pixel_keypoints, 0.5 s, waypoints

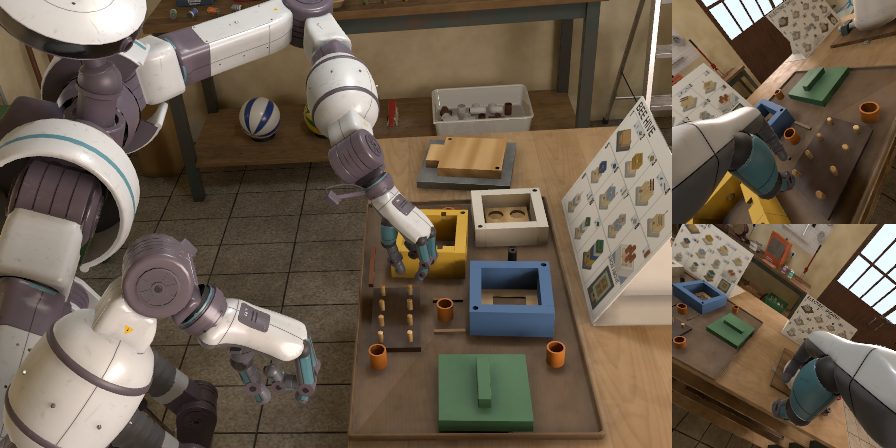R -72 225 1050, 10 81 57, 99 -3 -13, 17, tips 21 32 154, 23 84 155, 9 55 93. L 147 90 1556, 10 82 57, -84 -24 49, 10, tips 21 -37 153, 24 -79 155, 9 -55 93. Base. Camera 1054, -10 -82 -57

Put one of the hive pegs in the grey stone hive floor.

R433649500431749500461748500t500500500i500500500m500500500 L571515513568584511578589513t500500500i500500500m500500500 B500500500
